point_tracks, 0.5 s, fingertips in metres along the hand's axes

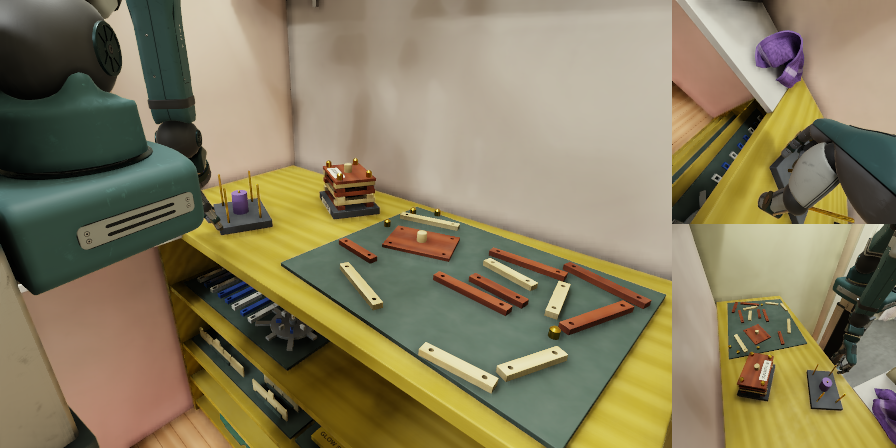R -280 -6 906, 38 80 47, -54 -22 81, 38, tips 15 10 124, 15 83 126, 7 43 74. Base. Camera 424, -1 -91 -42
0: (182.9, 175.4, 0.850)
1: (216.0, 223.1, 0.882)
2: (208.6, 217.7, 0.930)
3 thumb: (0.015, 0.010, 0.124)
4 index: (0.015, 0.083, 0.126)
5 middle: (0.007, 0.043, 0.074)
base: (0.000, 0.000, 0.000)

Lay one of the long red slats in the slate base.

0: (194.6, 185.1, 0.867)
1: (226.1, 232.1, 0.896)
2: (219.5, 226.1, 0.945)
4 index: (0.015, 0.084, 0.126)
